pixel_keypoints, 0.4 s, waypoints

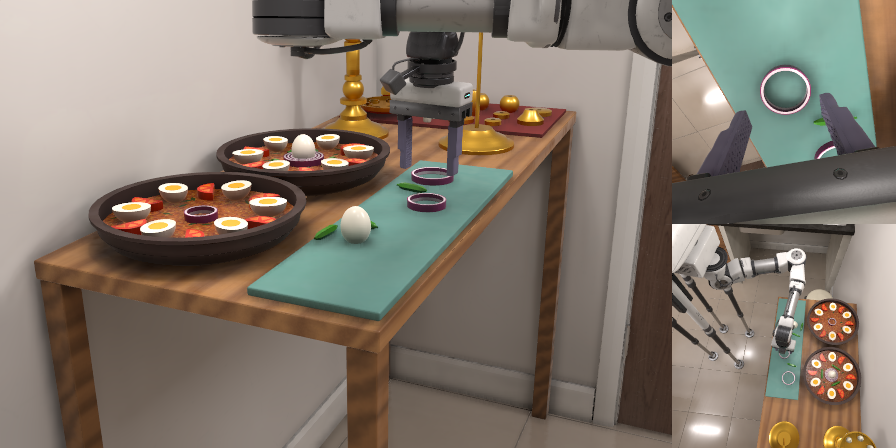R 138 -91 1197, 1 94 34, -84 -18 51, 66. Base. Camera 411, -2 -94 -35

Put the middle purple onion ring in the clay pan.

R592340516615464515565450515
